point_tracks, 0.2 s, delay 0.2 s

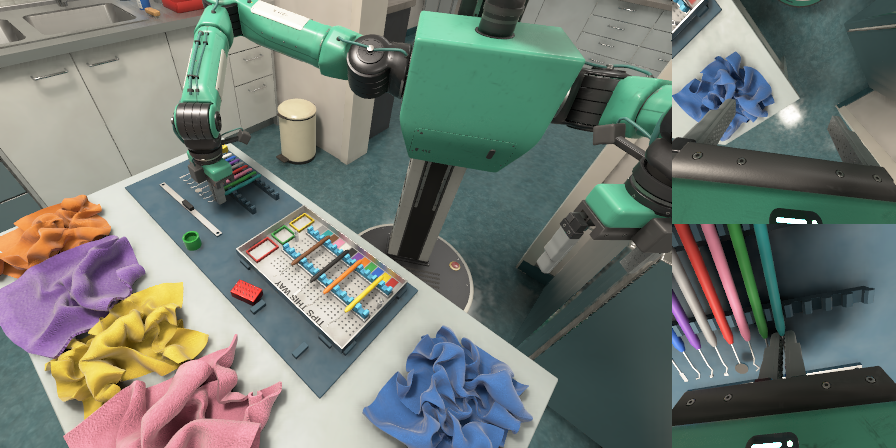R -290 -67 827, -5 68 73, 72 53 -44, 4. L 344 52 450, -4 68 73, 100 1 5, 110. Base. Camera 598, 5 -68 -73
0: (207.1, 156.3, 0.740)
1: (215.6, 193.8, 0.833)
2: (221.1, 198.7, 0.822)
10: (655.7, 196.0, 0.362)
11: (634.9, 261.7, 0.454)
12: (542.6, 261.2, 0.447)
base: (0.000, 0.000, 0.000)

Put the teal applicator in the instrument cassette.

0: (205.2, 148.6, 0.725)
1: (213.8, 187.6, 0.818)
2: (219.7, 192.6, 0.807)
10: (655.7, 196.1, 0.362)
11: (634.9, 261.8, 0.454)
12: (542.6, 261.3, 0.447)
